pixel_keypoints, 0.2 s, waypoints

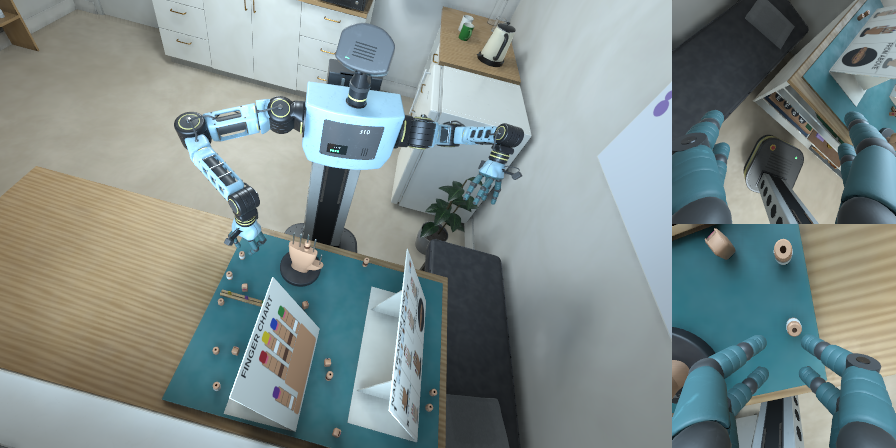R -290 67 1122, -15 60 79, -87 -45 17, 32, tips 19 -24 131, 19 24 131, -19 24 131, -19 -24 131. L 499 -87 1177, -26 90 35, -75 4 -66, 112, tips 19 66 131, 19 -66 131, -19 -66 131, -19 66 131. Base. Camera 1051, 15 -60 -79

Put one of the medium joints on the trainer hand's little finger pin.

R408503529417540526402528527t500500500m500500500r500501500 L657411500633461500651461500
